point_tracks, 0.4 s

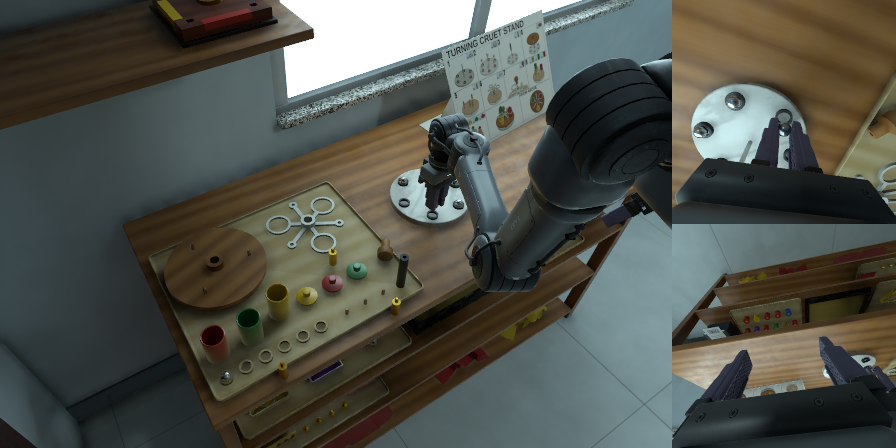R 632 -29 1093, -23 36 91, -84 39 -37, 94. L 242 -54 1221, 0 68 73, -80 44 -41, 18. Base. Camera 923, 0 -68 -73
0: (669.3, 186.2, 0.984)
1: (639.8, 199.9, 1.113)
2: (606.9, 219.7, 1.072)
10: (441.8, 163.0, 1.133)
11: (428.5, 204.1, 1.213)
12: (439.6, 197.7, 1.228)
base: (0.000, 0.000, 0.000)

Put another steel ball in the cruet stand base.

10: (440.2, 170.4, 1.148)
11: (429.8, 208.8, 1.232)
12: (435.6, 205.4, 1.240)
